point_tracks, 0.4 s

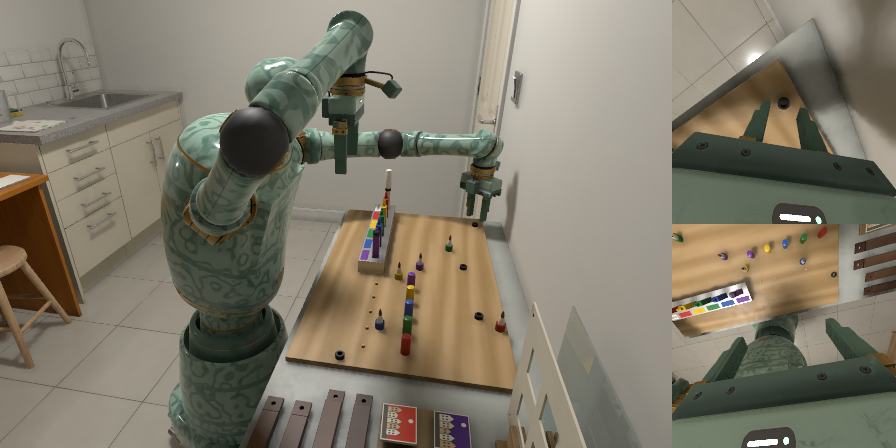R 21 -128 839, 0 90 43, -21 43 -88, 110. L 418 -28 1298, 1 90 43, 55 35 -75, 38. Base. Camera 590, -1 -90 -43
0: (346.6, 92.3, 0.787)
1: (351.9, 147.4, 0.897)
2: (339.4, 167.2, 0.782)
10: (480.8, 175.2, 1.246)
11: (483.5, 216.9, 1.276)
12: (467.9, 210.3, 1.320)
base: (0.000, 0.000, 0.000)

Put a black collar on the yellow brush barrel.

0: (346.4, 92.3, 0.787)
1: (351.8, 147.4, 0.896)
2: (339.3, 167.2, 0.782)
10: (479.9, 182.1, 1.255)
11: (482.6, 223.3, 1.285)
12: (467.1, 216.7, 1.329)
